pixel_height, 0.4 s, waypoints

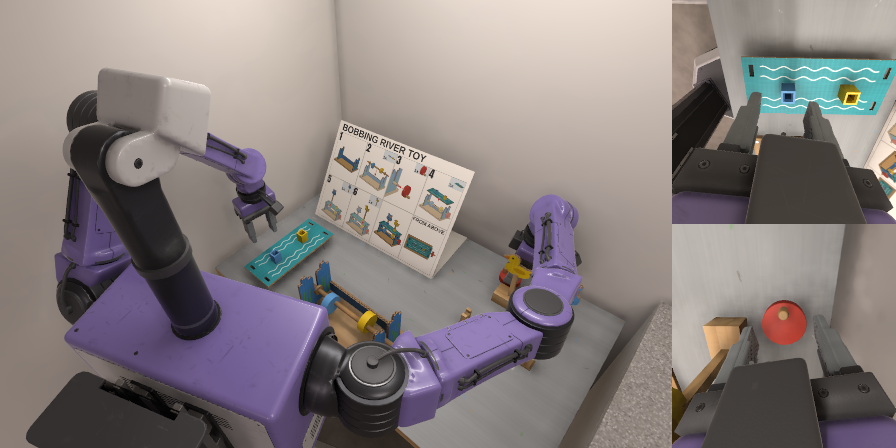R 397 856 682, -14 99 9, 54 0 84, 64. L -243 763 771, 0 100 0, 80 0 60, 50. Base. Camera 898, -5 70 72, 100 7 0

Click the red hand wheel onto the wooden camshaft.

R510275017500500500500 L262230135
